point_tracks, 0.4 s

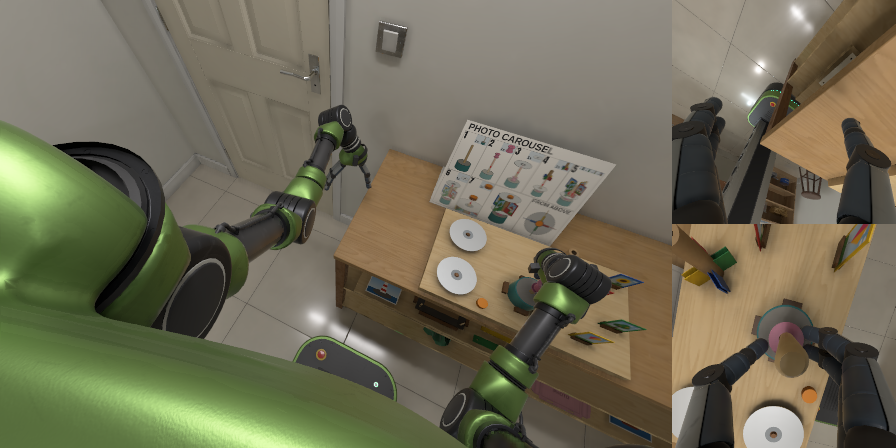R 558 165 758, 35 52 78, -10 85 -52, 36, tips 0 -26 146, 12 26 147, -12 27 146. L 41 -136 960, -12 71 70, 98 -2 18, 126, tips 0 75 145, 12 -74 147, -12 -74 147. Base. Camera 870, 0 -49 -87
0: (551.3, 265.9, 0.664)
1: (537.0, 273.8, 0.773)
2: (542.7, 293.5, 0.744)
3: (0.000, -0.026, 0.146)
4: (0.012, 0.026, 0.147)
5: (-0.012, 0.027, 0.146)
10: (352.6, 152.9, 0.876)
11: (367.4, 183.8, 0.973)
12: (326.1, 183.5, 0.947)
13: (0.000, 0.075, 0.145)
14: (0.012, -0.074, 0.147)
15: (-0.012, -0.074, 0.147)
base: (0.000, 0.000, 0.000)

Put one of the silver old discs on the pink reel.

0: (552.4, 264.7, 0.660)
1: (537.3, 271.1, 0.771)
2: (544.2, 294.5, 0.737)
3: (0.000, -0.032, 0.146)
4: (0.012, 0.031, 0.147)
5: (-0.012, 0.031, 0.146)
10: (352.6, 153.0, 0.876)
11: (367.5, 183.8, 0.973)
12: (326.1, 183.5, 0.947)
